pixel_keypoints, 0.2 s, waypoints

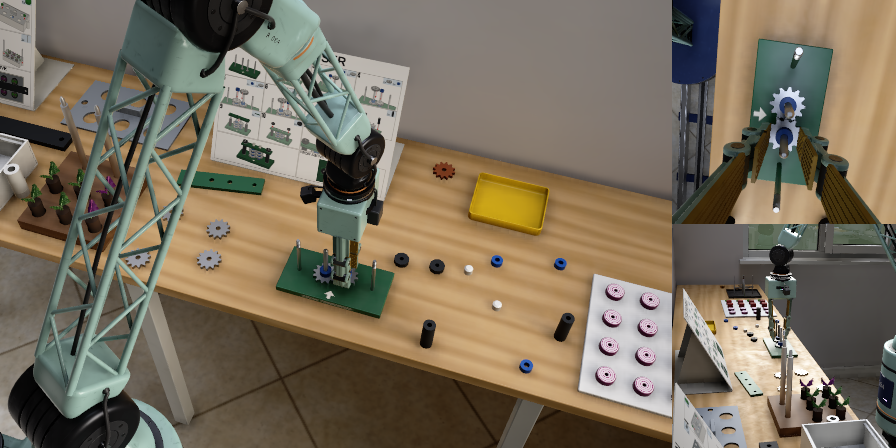R 20 86 1483, -1 64 77, 32 -73 61, 39. Base. Camera 1265, 1 -64 -77

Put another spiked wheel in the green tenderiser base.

R510484476502568472515519483 B500500500
